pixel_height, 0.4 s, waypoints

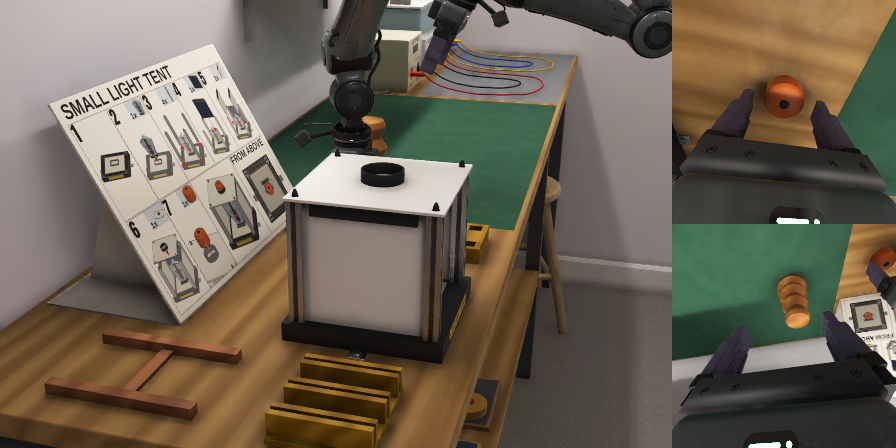R 190 338 1743, -36 93 10, -29 -1 -96, 94. L 25 558 1502, 0 100 0, 30 0 95, 76. Base. Camera 606, 0 36 93, 100 1 0

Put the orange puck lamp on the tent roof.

R432061267 L351216033500500500460
